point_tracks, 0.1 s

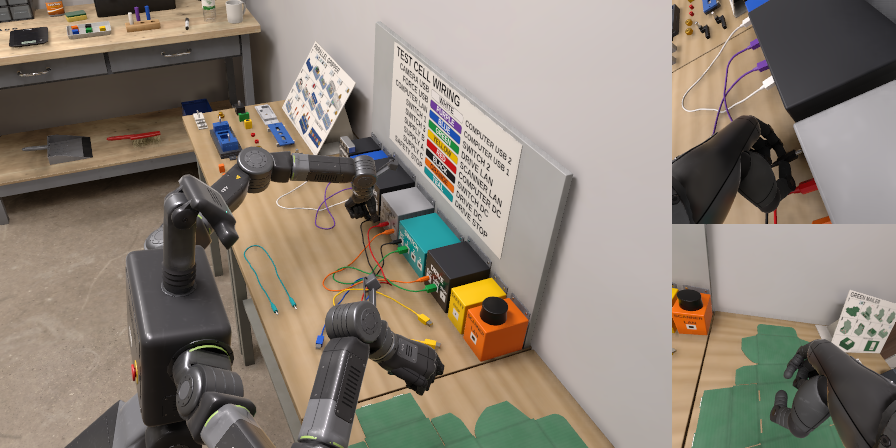R 143 283 1202, 5 63 78, 99 9 -13, 8, tips 18 30 107, 18 64 108, 7 43 74, -10 41 66, -22 39 60. L 108 -3 1949, 32 87 37, 42 22 -88, 0, tips 18 -36 105, 19 -56 107, 7 -45 63, -10 -43 56, -22 -42 51. Base. Camera 1183, 0 -81 -59
0: (414.8, 343.8, 1.109)
1: (403.9, 374.0, 1.204)
2: (419.3, 375.9, 1.200)
3: (0.018, 0.030, 0.107)
4: (0.018, 0.064, 0.108)
5: (0.007, 0.043, 0.074)
6: (-0.010, 0.041, 0.066)
7: (-0.022, 0.039, 0.060)
10: (358.6, 186.3, 1.904)
11: (372.2, 222.6, 1.940)
12: (369.1, 221.1, 1.957)
13: (0.018, -0.036, 0.105)
14: (0.019, -0.056, 0.107)
15: (0.007, -0.045, 0.063)
16: (-0.010, -0.043, 0.056)
17: (-0.022, -0.042, 0.051)
base: (0.000, 0.000, 0.000)

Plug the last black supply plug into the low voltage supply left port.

0: (415.1, 344.0, 1.109)
1: (404.2, 374.2, 1.204)
2: (419.5, 376.0, 1.200)
5: (0.007, 0.043, 0.075)
6: (-0.010, 0.040, 0.065)
7: (-0.021, 0.039, 0.059)
10: (363.1, 184.9, 1.908)
11: (374.2, 222.2, 1.941)
12: (371.2, 220.7, 1.959)
13: (0.021, -0.055, 0.095)
14: (0.023, -0.038, 0.092)
15: (0.007, -0.045, 0.062)
16: (-0.010, -0.044, 0.055)
17: (-0.021, -0.041, 0.052)
base: (0.000, 0.000, 0.001)
